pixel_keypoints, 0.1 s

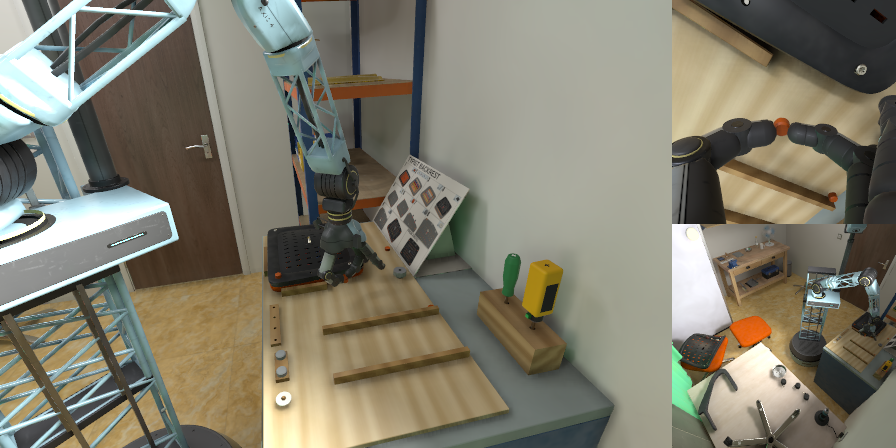R 26 146 906, 9 89 45, 75 -35 56, 10, tips 0 -20 158, 30 106 171, 0 14 160, -30 109 170. Base. Camera 588, -5 -90 -43

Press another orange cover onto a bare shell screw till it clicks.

R507506555508564556513559549t500503498i500500500m500495498r500502498 B500500500
